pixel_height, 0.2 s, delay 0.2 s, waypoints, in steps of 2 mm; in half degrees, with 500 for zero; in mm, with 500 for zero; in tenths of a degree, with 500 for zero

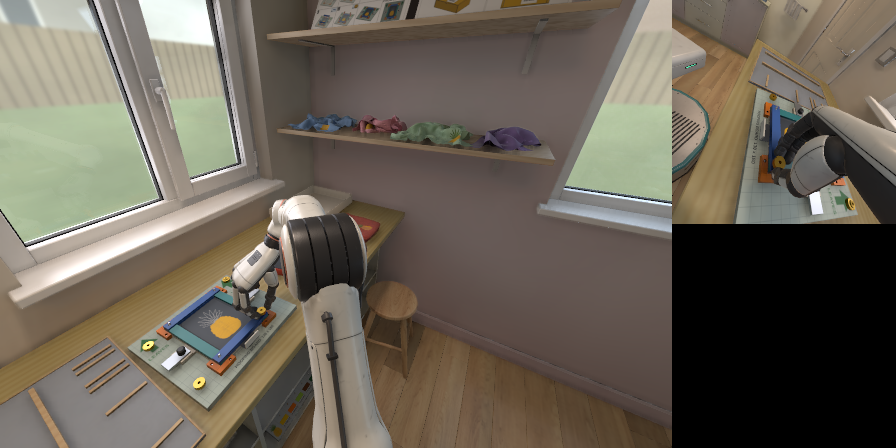R -220 588 544, 0 100 0, -78 0 -63, 16, tips 21 47 176, 34 86 177, 9 83 177, -14 58 83, -30 58 76. Base. Camera 1452, 0 49 87, 100 0 0

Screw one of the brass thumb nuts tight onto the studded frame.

R260307433501591500485t503517494i498492497m500494498r499501497l500501497 B500500500
